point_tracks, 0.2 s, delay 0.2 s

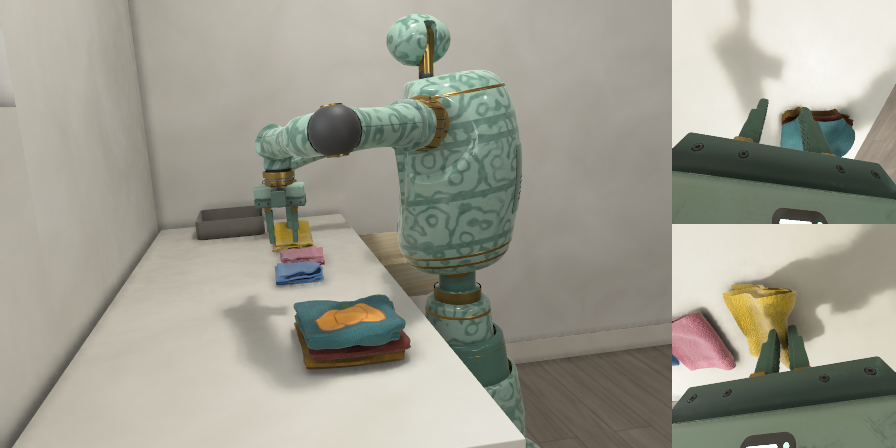R -153 2 1941, 9 99 7, -6 -6 100, 12. L -118 30 1300, 6 97 21, 100 -6 -2, 41. Base. Camera 1282, -6 -97 -22
0: (286.1, 188.3, 1.933)
1: (289.6, 224.0, 1.925)
2: (289.7, 223.4, 1.957)
10: (278.4, 183.7, 1.274)
11: (296.3, 235.4, 1.299)
12: (269.4, 237.0, 1.300)
base: (0.000, 0.000, 0.000)

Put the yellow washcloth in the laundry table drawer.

0: (290.4, 168.8, 1.910)
1: (293.7, 205.0, 1.918)
2: (294.5, 203.9, 1.944)
10: (278.5, 183.7, 1.274)
11: (296.4, 235.4, 1.299)
12: (269.5, 237.0, 1.300)
